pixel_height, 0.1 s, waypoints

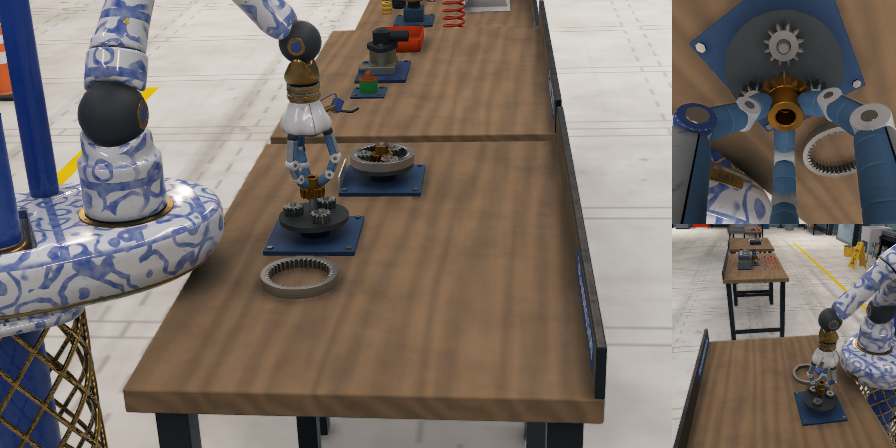R -87 703 1916, 0 100 -1, 36 -1 -93, 21, tips 0 -18 146, 18 10 146, -14 8 146. Base. Camera 821, -2 38 92, 100 6 0

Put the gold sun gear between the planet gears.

R309181112500500500485t500520488i475484483m525486483 B500500500
